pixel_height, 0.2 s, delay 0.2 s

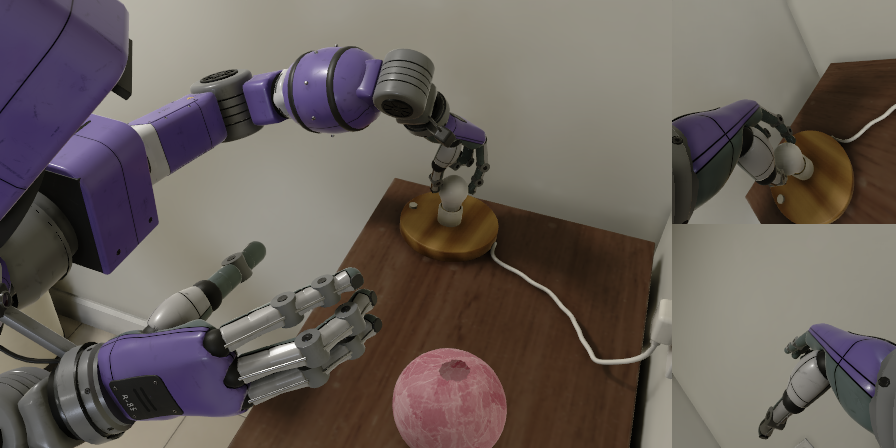R -25 329 346, 72 -16 68, 59 -39 -71, 96, tips 15 -12 123, 21 106 124, 4 106 125, -13 107 122. L 182 641 864, 0 100 0, -82 0 -58, 16, tips -2 -24 124, 30 -66 125, 6 -44 69, -10 -42 61. Camera 730, 0 64 77, 100 -1 0

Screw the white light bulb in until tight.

R294271401 L454184088500500500502t495501500i506498500m500500500r500500499
